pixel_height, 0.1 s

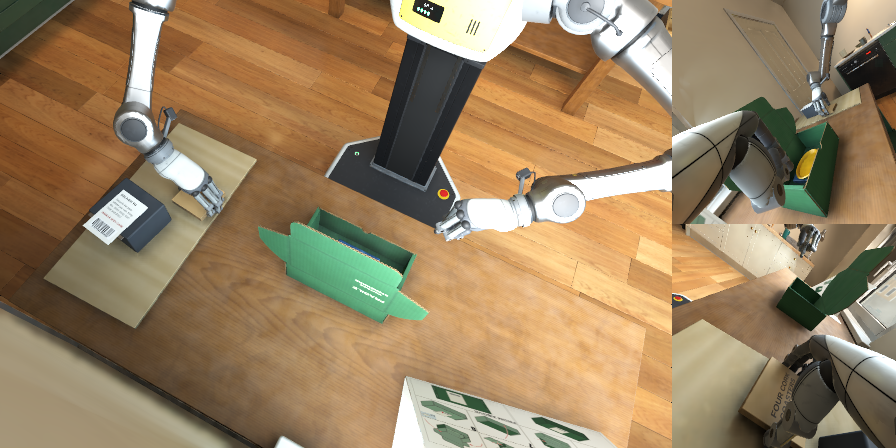R -243 963 563, 2 100 -1, 85 -3 -52, 87, tips 10 -4 133, 25 96 135, 7 101 135, -11 96 131. L 293 828 424, -49 87 -7, 86 50 12, 0, tips 22 -47 87, 19 -51 134, 7 -47 81, -11 -43 71. Base. Camera 989, 8 88 46, 100 -9 0

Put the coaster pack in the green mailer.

R198188056499500499484t500519502i500487500m500497500r500497500 L440230161t500500500i500499500m500500500r500500500 B500500500
